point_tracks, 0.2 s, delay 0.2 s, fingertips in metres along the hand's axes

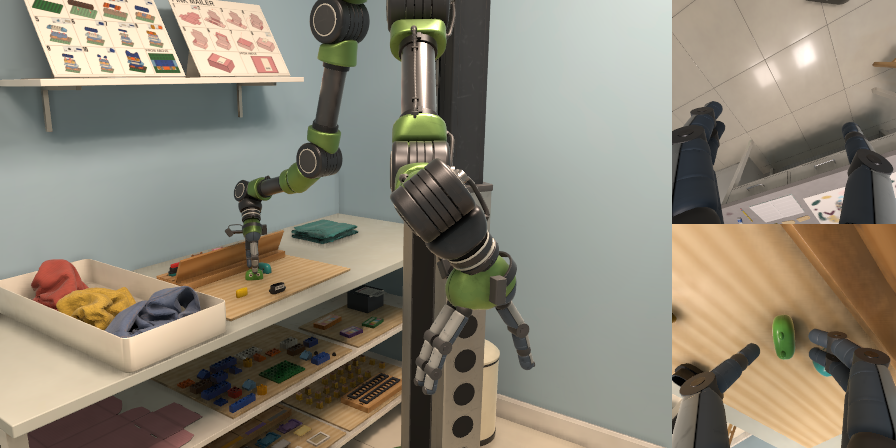R -263 134 1959, 1 97 23, -21 -22 95, 54, tips 0 -36 145, 12 35 147, -12 35 147. L 180 184 780, 1 97 23, 94 -9 33, 126, tips 0 75 145, 12 -74 147, -12 -74 147. Base. Camera 632, -1 -97 -23
0: (251.1, 228.3, 1.932)
1: (253.8, 268.1, 1.924)
2: (251.8, 261.6, 1.994)
3 thumb: (0.000, -0.036, 0.145)
4 index: (0.012, 0.035, 0.147)
5 middle: (-0.012, 0.035, 0.147)
10: (480.6, 277.7, 0.752)
11: (524.8, 358.0, 0.804)
12: (425.5, 377.3, 0.756)
13 thumb: (0.000, 0.075, 0.145)
14 index: (0.012, -0.074, 0.147)
15 middle: (-0.012, -0.074, 0.147)
base: (0.000, 0.000, 0.000)

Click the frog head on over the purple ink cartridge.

0: (251.2, 232.9, 1.935)
1: (253.6, 272.0, 1.934)
2: (252.0, 266.6, 1.990)
3 thumb: (0.000, -0.028, 0.145)
4 index: (0.012, 0.027, 0.147)
5 middle: (-0.012, 0.027, 0.147)
10: (480.6, 277.7, 0.752)
11: (524.8, 358.0, 0.804)
12: (425.5, 377.2, 0.756)
